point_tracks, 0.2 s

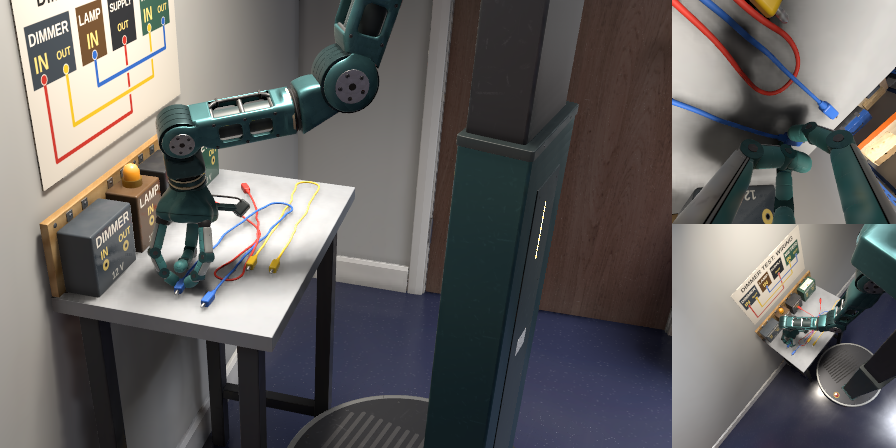R -246 88 1215, -8 100 5, -9 5 -99, 17, tips 0 23 124, 12 7 149, -11 6 149. Base. Camera 672, 3 -88 -47
0: (186.9, 203.6, 1.209)
1: (185.2, 276.6, 1.233)
2: (178.5, 279.3, 1.197)
3: (0.000, 0.023, 0.124)
4: (0.012, 0.007, 0.149)
5: (-0.011, 0.006, 0.149)
base: (0.000, 0.000, 0.000)

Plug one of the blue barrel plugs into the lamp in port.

0: (188.7, 192.7, 1.205)
1: (184.8, 266.5, 1.222)
2: (180.4, 267.9, 1.201)
3: (0.000, 0.022, 0.124)
4: (-0.004, -0.003, 0.138)
5: (0.005, -0.003, 0.138)
